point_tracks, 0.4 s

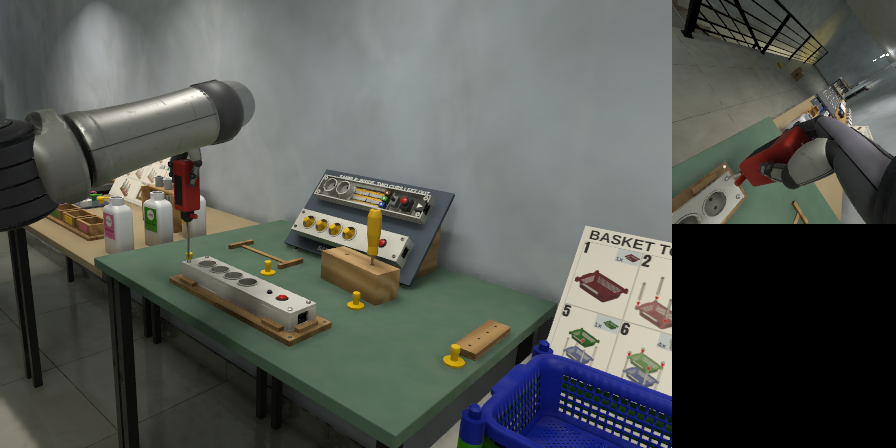R -320 -95 1046, -12 97 23, -88 -21 43, 35, tips 17 19 105, 17 67 106, 3 65 106, -10 63 102. Base. Camera 433, 5 -96 -26
0: (187.7, 121.5, 1.019)
1: (194.7, 180.7, 1.034)
2: (175.6, 176.3, 1.058)
3: (0.017, 0.019, 0.105)
4: (0.017, 0.067, 0.106)
5: (0.003, 0.065, 0.106)
6: (-0.010, 0.063, 0.102)
base: (0.000, 0.000, 0.000)

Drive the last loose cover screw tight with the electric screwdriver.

0: (186.8, 100.7, 1.007)
1: (191.2, 160.3, 1.026)
2: (177.2, 157.5, 1.043)
3: (0.014, 0.067, 0.077)
4: (0.017, 0.047, 0.102)
5: (0.004, 0.038, 0.095)
6: (-0.009, 0.056, 0.100)
